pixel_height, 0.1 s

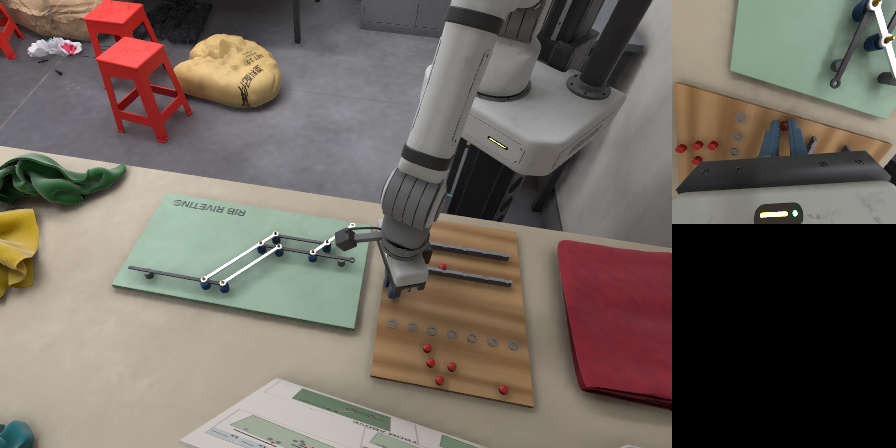R 111 628 378, 0 100 0, -20 0 98, 12. Base. Camera 650, 2 77 63, 100 -2 0

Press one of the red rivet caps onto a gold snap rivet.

R392285022500500500488 B500500500
